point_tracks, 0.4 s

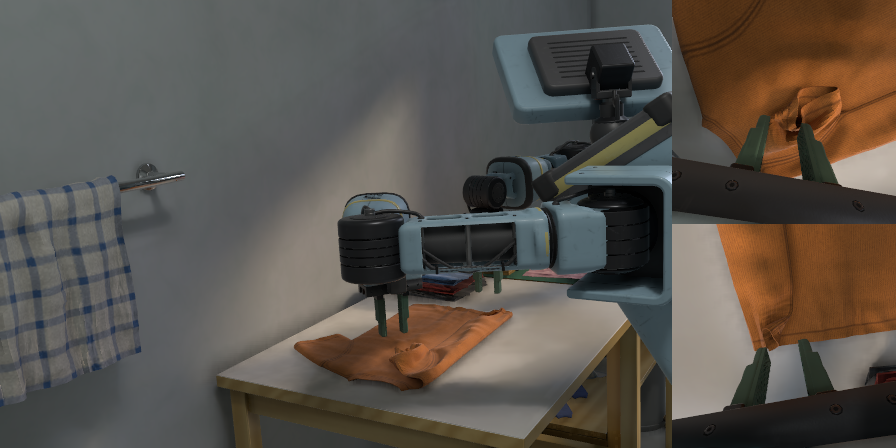R 330 136 1658, 7 98 18, -86 -3 51, 32. L 108 195 1442, 8 98 18, 95 -13 28, 31. Base. Camera 1280, -7 -98 -18
0: (485.1, 231.6, 1.637)
1: (498.8, 286.6, 1.645)
2: (475.9, 285.0, 1.671)
10: (387.9, 264.9, 1.420)
11: (404.7, 324.4, 1.449)
12: (379.5, 328.9, 1.434)
base: (0.000, 0.000, 0.000)

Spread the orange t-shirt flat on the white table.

0: (489.7, 235.8, 1.627)
1: (503.2, 290.5, 1.640)
2: (480.4, 290.1, 1.656)
10: (396.4, 268.9, 1.416)
11: (411.7, 328.1, 1.447)
12: (389.8, 333.5, 1.427)
